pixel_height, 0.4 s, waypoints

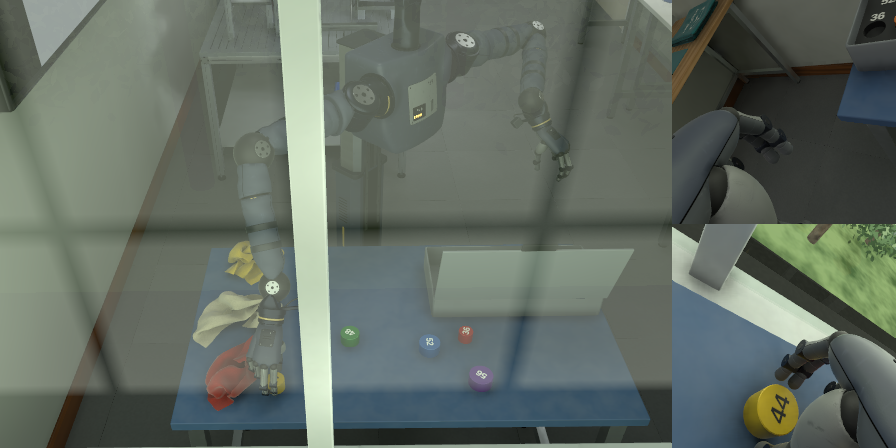R -163 1241 1044, 0 100 0, -19 0 -98, 56, tips 15 11 125, 24 83 126, 7 83 125, -10 41 66, -21 39 59. L 622 1109 1714, 0 100 0, -72 0 69, 60, tips 15 -9 124, 24 -84 125, 7 -85 125, -10 -40 66, -21 -39 60. Base. Camera 1272, -1 60 80, 100 2 0

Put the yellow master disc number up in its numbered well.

R274379028500500500498t500503500i500497500m500496500r500500500l500500500 L548170163500500500499t500500500i500500500m500500500r500500500l500500500 B500500500
